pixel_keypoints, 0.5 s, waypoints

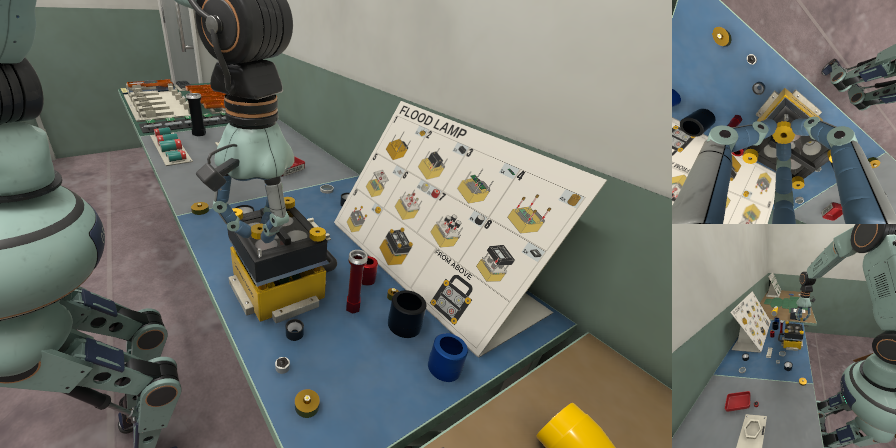R -106 5 518, -5 84 54, -65 -44 62, 19, tips 0 -18 146, 15 9 146, -14 8 146. Base. Camera 459, 5 -84 -53

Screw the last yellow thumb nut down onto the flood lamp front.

R415406524427528534417516515t500512494i486492492m514490492 B500500500
